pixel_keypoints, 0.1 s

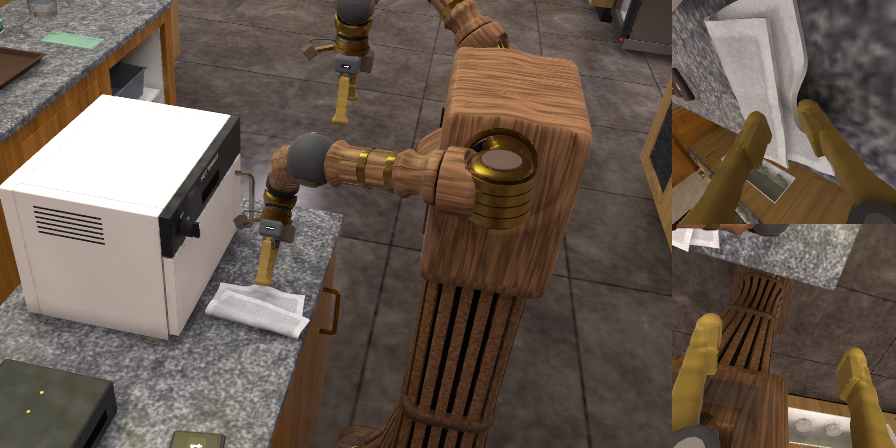R 20 -241 1421, -8 81 59, 19 -56 80, 100. L -152 116 1473, -18 98 -11, 9 13 99, 26. Camera 1007, 8 -81 -58

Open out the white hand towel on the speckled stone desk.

R514240500503343500514305500 L438483476432562498427569494
